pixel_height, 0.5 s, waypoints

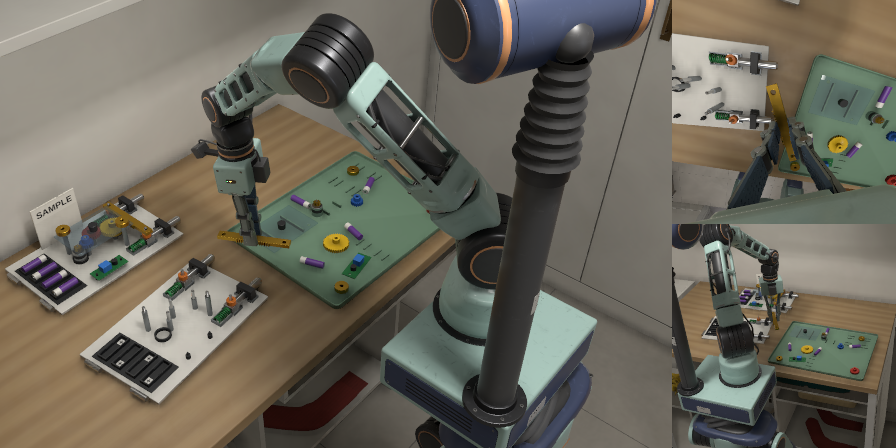R -158 956 1120, 8 100 -1, 21 -1 98, 16. Base. Camera 1068, 0 64 77, 100 0 0

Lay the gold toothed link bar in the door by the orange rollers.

R203263093500544501492 B500500500
